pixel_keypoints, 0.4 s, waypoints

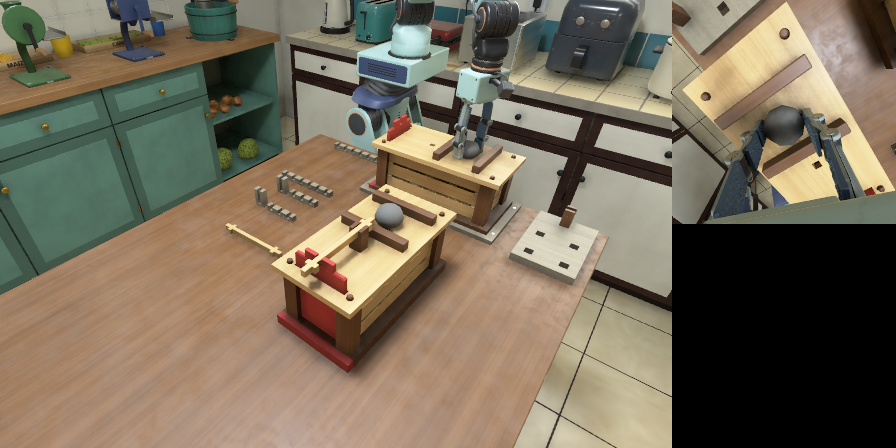R 320 -186 1005, -1 80 60, -86 30 -42, 54. Base. Camera 625, 0 -80 -60

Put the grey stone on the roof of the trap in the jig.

R641312501644378504618391498
